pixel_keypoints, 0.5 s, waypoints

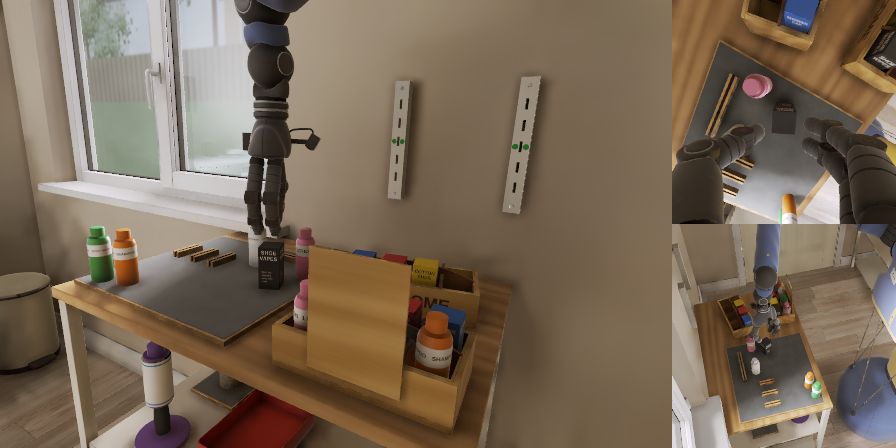R -119 -10 683, -4 97 24, -8 24 -97, 50, tips 0 -37 177, 15 35 178, -15 35 178. Base. Camera 300, 4 -97 -24

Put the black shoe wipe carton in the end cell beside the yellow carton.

R435394501440485505429499497t500500500i500500500m500500500 B500500500
